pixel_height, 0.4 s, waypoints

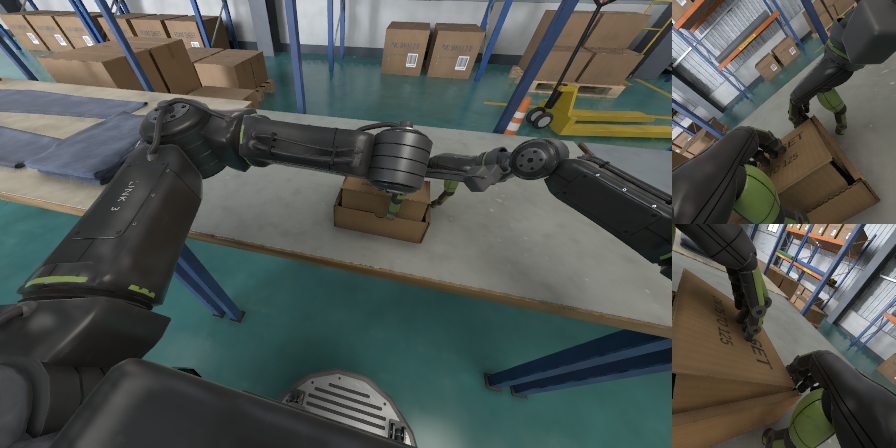R 219 367 438, -28 95 13, -53 -27 80, 60, tips 15 9 124, 21 84 125, 4 84 125, -12 85 122, -27 87 109. L 124 319 365, 5 98 20, -25 21 -95, 79, tips 15 0 125, 21 -93 125, 4 -95 125, -12 -89 122, -28 -89 109. Base. Head 14 48. Camera 414, 0 74 67, 100 0 0

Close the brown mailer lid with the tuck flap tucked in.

R423191047500500500499t500500500i500499501m500500500r500500500 L392201088491500503517t500511499i500486498m500484499r500484499l500487494 E500500
